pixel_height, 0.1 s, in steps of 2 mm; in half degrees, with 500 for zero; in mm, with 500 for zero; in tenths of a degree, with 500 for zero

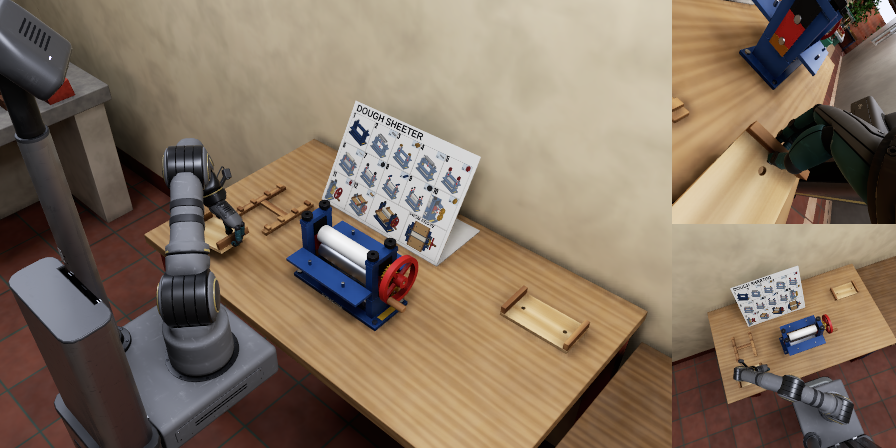R -296 1141 1334, -6 100 7, 71 9 -70, 8, tips 12 25 104, 18 45 105, 3 46 104. Base. Camera 2015, -2 64 77, 100 3 0

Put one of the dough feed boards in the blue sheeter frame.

R243240446500500500492t502518494i499488494m501496498
